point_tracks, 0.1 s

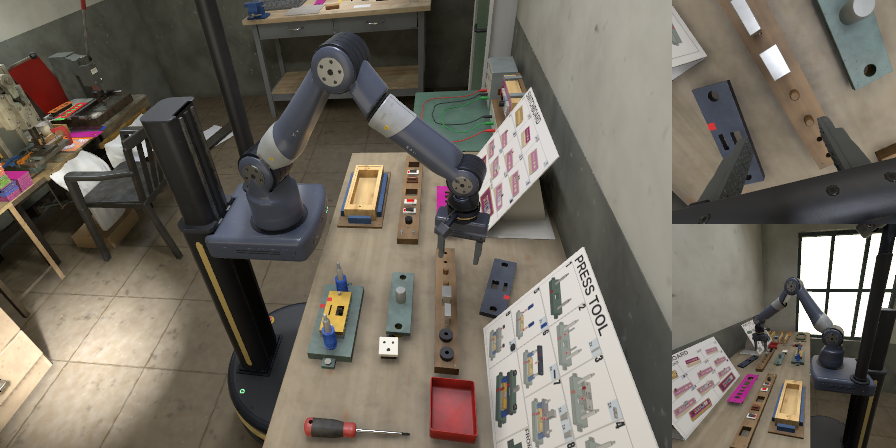R 290 74 1012, 11 77 62, -91 -17 37, 69. Base. Camera 1680, -12 -77 -62
0: (461.5, 214.3, 0.937)
1: (477.2, 258.0, 0.995)
2: (438.7, 250.4, 1.028)
base: (0.000, 0.000, 0.000)

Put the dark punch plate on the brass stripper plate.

0: (485.5, 218.2, 0.938)
1: (500.1, 262.0, 0.995)
2: (461.1, 253.6, 1.031)
